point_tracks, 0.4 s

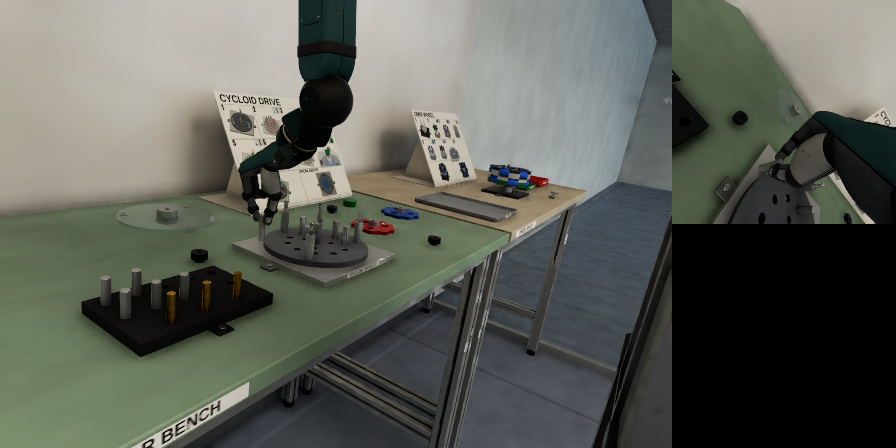R -127 -15 788, -5 90 43, -83 -28 49, 1, tips 15 35 124, 16 56 126, 7 45 64. Base. Camera 297, 12 -95 -27
0: (259.4, 145.5, 0.737)
1: (265.3, 215.9, 0.783)
2: (256.0, 212.5, 0.793)
3: (0.015, 0.035, 0.124)
4: (0.016, 0.056, 0.126)
5: (0.007, 0.045, 0.064)
base: (0.000, 0.000, 0.000)

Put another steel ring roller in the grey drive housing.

0: (287.5, 144.0, 0.808)
1: (292.4, 208.9, 0.852)
2: (285.3, 205.8, 0.864)
3: (0.016, 0.044, 0.122)
4: (0.018, 0.046, 0.122)
